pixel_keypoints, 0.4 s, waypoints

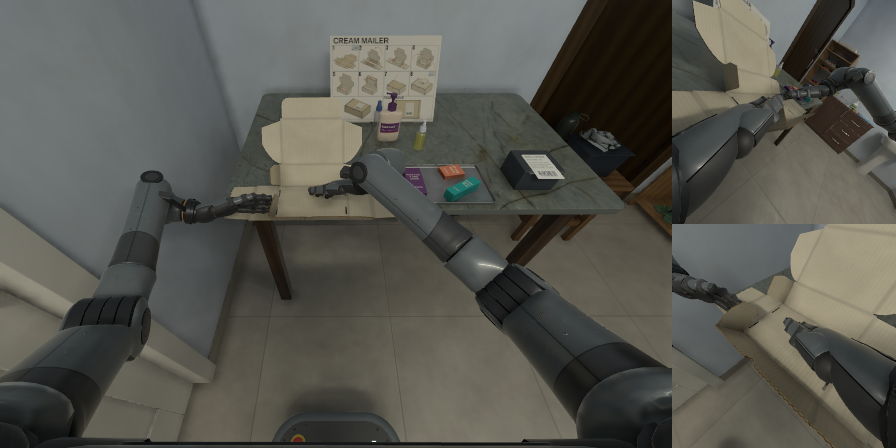R -25 -21 737, -39 85 36, -43 -51 74, 28, tips 58 103 74, 33 143 97, 6 153 101, -22 144 97. L -223 9 693, 77 63 -10, -58 61 -54, 28, tips 57 -103 74, 33 -142 96, 6 -153 101, -22 -142 101. Base. Head 0 50. Camera 1334, 0 -65 -76

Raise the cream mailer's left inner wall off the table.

R508435526494499514487490508t500500500i500500500m500499500r502482516 L370470481402518491414499495m500499499r500498497 B500500500 E500499
